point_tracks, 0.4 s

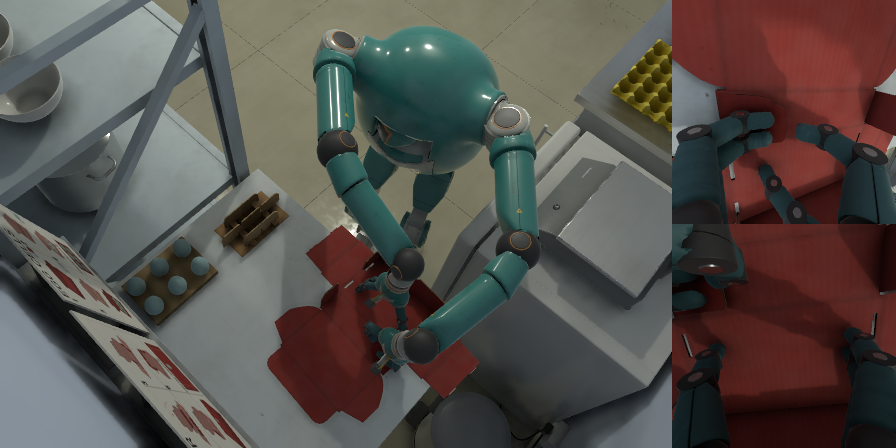R 113 210 1421, -17 52 83, -63 -71 32, 126, tips 0 -75 145, 12 74 147, -12 74 147. L 98 291 1379, -31 19 93, -62 -78 -5, 21, tips 0 20 130, 12 -18 130, -12 -19 132. Base. Camera 1376, 4 -45 -89
0: (393.0, 286.8, 1.321)
1: (400.4, 330.5, 1.398)
2: (361.8, 285.8, 1.444)
3: (0.000, -0.075, 0.145)
4: (0.012, 0.074, 0.147)
5: (-0.012, 0.074, 0.147)
10: (396.7, 344.6, 1.267)
11: (370.7, 337.5, 1.378)
12: (381.2, 350.7, 1.380)
13: (0.000, 0.020, 0.130)
14: (0.012, -0.018, 0.130)
15: (-0.012, -0.019, 0.132)
base: (0.000, 0.000, 0.000)

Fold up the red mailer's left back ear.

0: (393.1, 288.6, 1.330)
1: (399.5, 330.5, 1.408)
2: (363.2, 289.0, 1.452)
3: (0.000, -0.072, 0.147)
4: (0.012, 0.074, 0.146)
5: (-0.012, 0.057, 0.152)
10: (396.1, 346.2, 1.276)
11: (370.0, 338.9, 1.386)
12: (380.5, 352.2, 1.389)
13: (0.000, 0.019, 0.130)
14: (0.012, -0.018, 0.131)
15: (-0.012, -0.021, 0.132)
